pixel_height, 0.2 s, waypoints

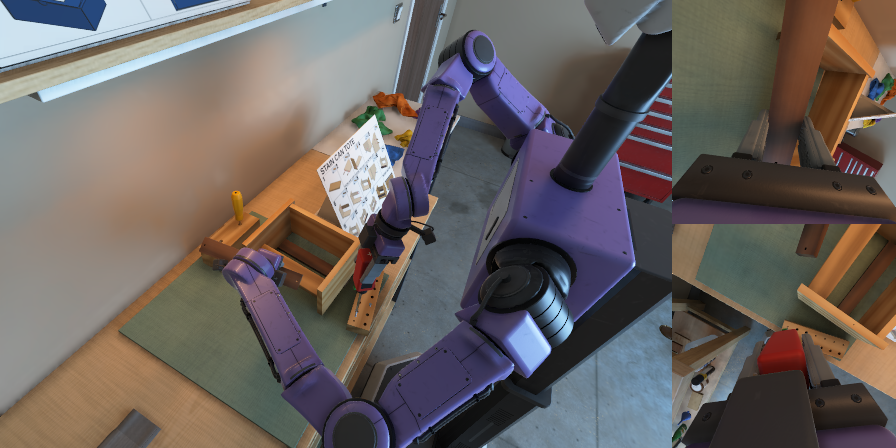R 118 608 487, -25 97 -6, -20 0 98, 46. L -90 703 534, 13 78 61, 30 -62 73, 39. Base. Camera 874, 6 70 71, 100 -9 0

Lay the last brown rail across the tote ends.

R364267267500500500490 L285264202522500494490 B500500500
